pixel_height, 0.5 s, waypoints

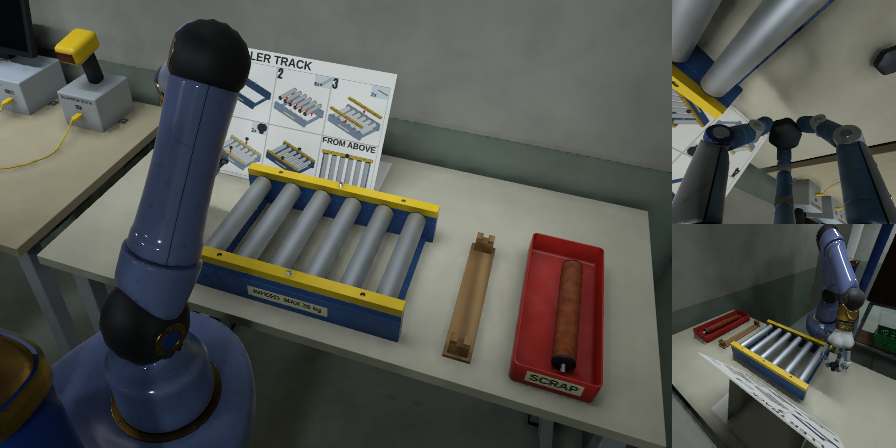R -263 707 987, -2 95 31, -100 0 -6, 30, tips 0 -23 146, 21 13 146, -20 12 146. Base. Camera 841, 1 65 76, 100 -2 0

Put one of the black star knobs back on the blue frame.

R258156166513480481486t500511496i487492494m511493495 B500501500
